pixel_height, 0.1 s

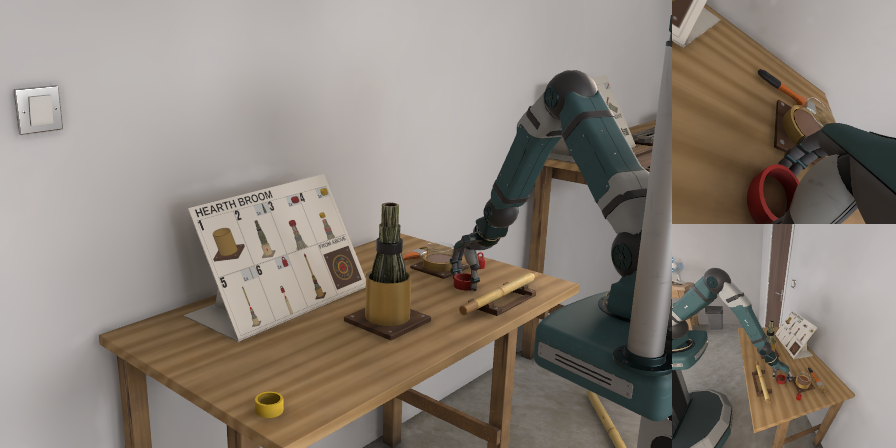R 323 700 1762, 0 100 0, -36 0 93, 66, tips 15 6 124, 21 85 125, 4 88 125. Base. Camera 719, 0 30 95, 100 0 0

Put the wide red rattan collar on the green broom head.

R464278019500500500492t500504500i500495500m500495500
